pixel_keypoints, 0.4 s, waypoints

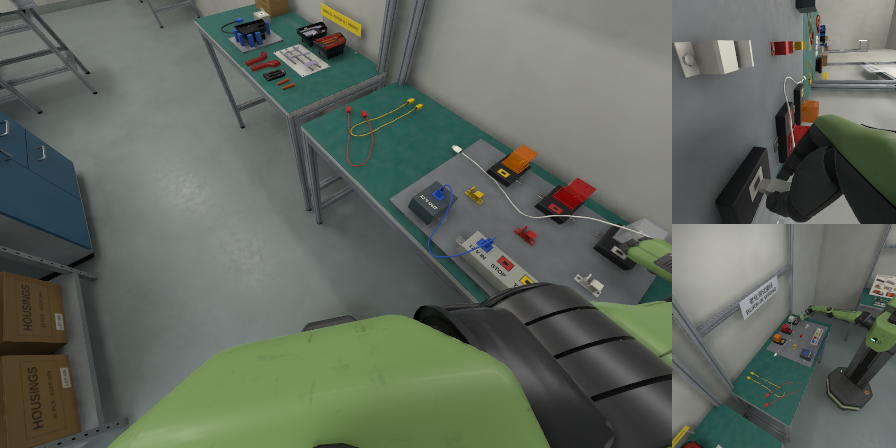R 778 67 588, 57 -18 80, -68 -65 34, 6, tips 17 30 125, 16 58 126, 7 45 63, -10 43 56. Base. Camera 600, 0 -49 -87

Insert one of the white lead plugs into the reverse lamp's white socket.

R816558509795541509787534505t501510498i501491498r500499501
